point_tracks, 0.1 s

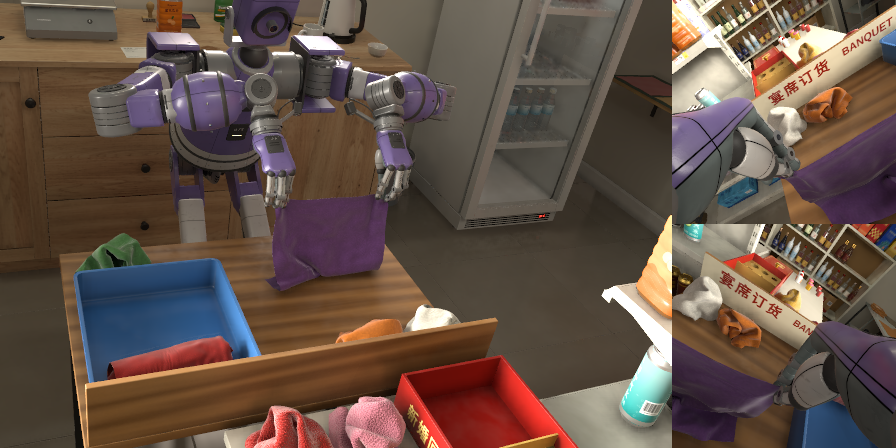R -114 -48 1427, -8 88 47, 38 46 -80, 0, tips 13 41 125, 20 52 126, 4 49 125, -13 47 121. L 102 -65 1521, -18 89 43, -39 -46 79, 0, tips 13 -45 125, 24 -46 124, 4 -53 127, -13 -47 122. Base. Camera 927, 16 -84 -52
0: (281.7, 145.6, 1.370)
1: (277.9, 197.8, 1.435)
2: (281.0, 202.0, 1.419)
3: (0.013, 0.041, 0.125)
4: (0.020, 0.052, 0.126)
5: (0.004, 0.049, 0.125)
6: (-0.013, 0.047, 0.121)
10: (393.0, 142.0, 1.470)
11: (379.5, 191.2, 1.529)
12: (383.5, 195.2, 1.514)
13: (0.013, -0.045, 0.125)
14: (0.024, -0.046, 0.124)
15: (0.004, -0.053, 0.127)
16: (-0.013, -0.047, 0.122)
base: (0.000, 0.000, 0.000)

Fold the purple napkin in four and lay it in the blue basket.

0: (281.7, 133.2, 1.366)
1: (277.3, 185.6, 1.432)
2: (280.4, 189.9, 1.417)
3: (0.016, 0.061, 0.117)
4: (0.019, 0.038, 0.120)
5: (0.005, 0.044, 0.123)
6: (-0.013, 0.048, 0.122)
10: (393.5, 130.5, 1.463)
11: (379.5, 179.9, 1.525)
12: (383.6, 183.9, 1.509)
13: (0.017, -0.065, 0.117)
14: (0.020, -0.037, 0.120)
15: (0.005, -0.043, 0.122)
